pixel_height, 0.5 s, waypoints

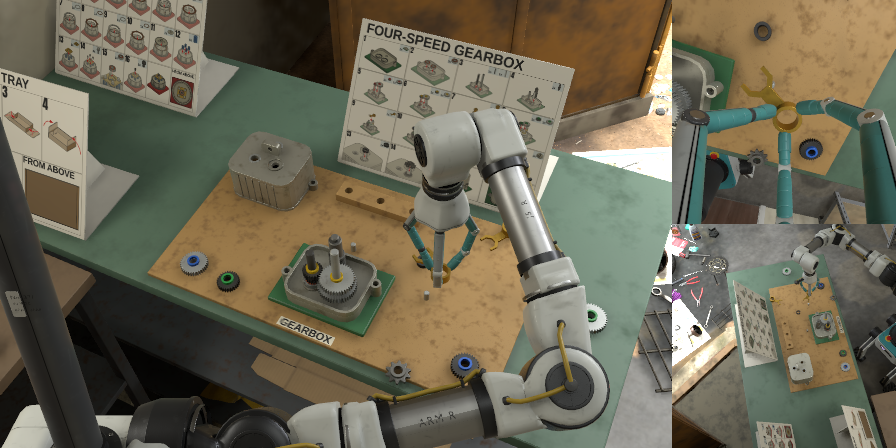R 100 1035 756, 1 100 0, 78 -1 -63, 26, tips 0 -16 198, 19 10 199, -18 11 199. Base. Camera 1157, -5 77 64, 100 7 0

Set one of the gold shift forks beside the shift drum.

R411251147500414500485t500518494i475487490m524487491 B500500500
